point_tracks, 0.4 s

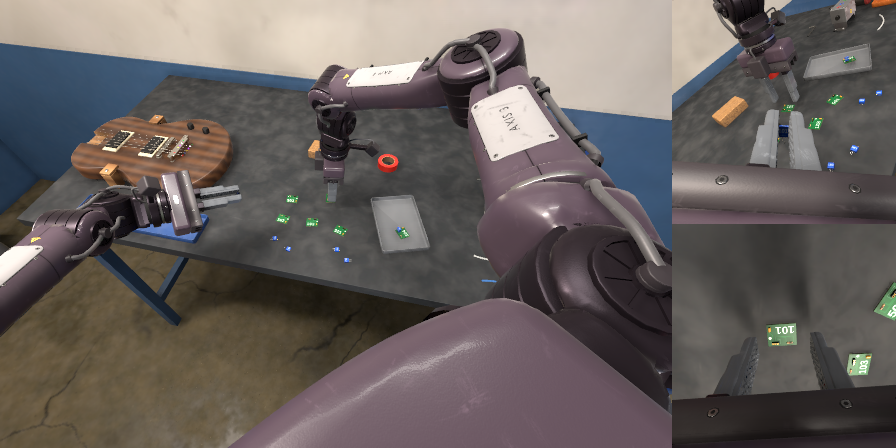R -10 -91 830, -5 61 79, 0 79 -61, 46. L -207 -60 645, 85 -21 48, 32 93 -15, 9. Camera 1493, 0 -61 -79
0: (333.4, 152.0, 0.736)
1: (331.3, 179.3, 0.851)
2: (331.0, 197.6, 0.810)
10: (167.3, 204.7, 0.587)
11: (234.7, 200.2, 0.642)
12: (230.8, 187.0, 0.647)

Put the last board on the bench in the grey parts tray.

0: (334.0, 158.1, 0.752)
1: (332.0, 183.8, 0.868)
2: (331.4, 202.0, 0.828)
10: (167.2, 204.7, 0.587)
11: (234.0, 198.2, 0.643)
12: (231.3, 189.1, 0.646)
